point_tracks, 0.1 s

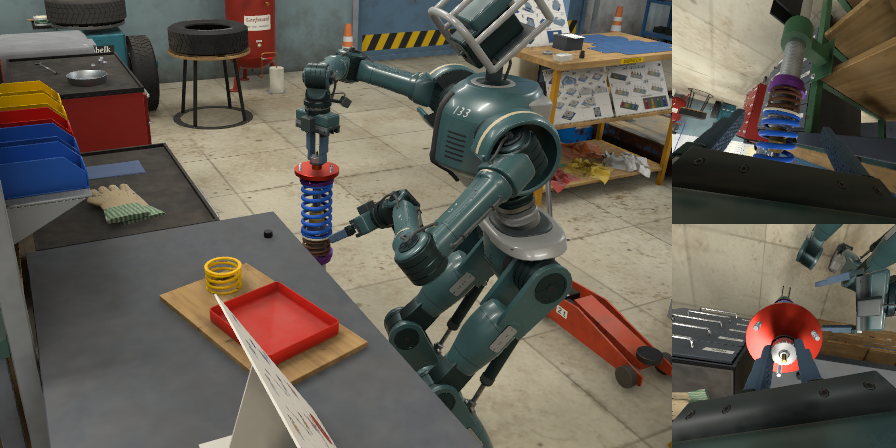R -48 -172 1786, -2 90 43, 74 30 -60, 30. L 32 18 1801, -62 29 73, -65 32 -69, 105. Base. Camera 1602, 2 -90 -43
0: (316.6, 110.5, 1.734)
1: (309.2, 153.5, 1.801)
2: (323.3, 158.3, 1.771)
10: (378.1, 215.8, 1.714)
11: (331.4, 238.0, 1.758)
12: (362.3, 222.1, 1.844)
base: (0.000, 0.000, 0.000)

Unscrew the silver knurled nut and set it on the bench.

0: (317.0, 110.7, 1.732)
1: (308.0, 153.1, 1.803)
2: (324.7, 159.1, 1.767)
10: (378.1, 215.9, 1.714)
11: (331.4, 238.1, 1.758)
12: (362.3, 222.1, 1.844)
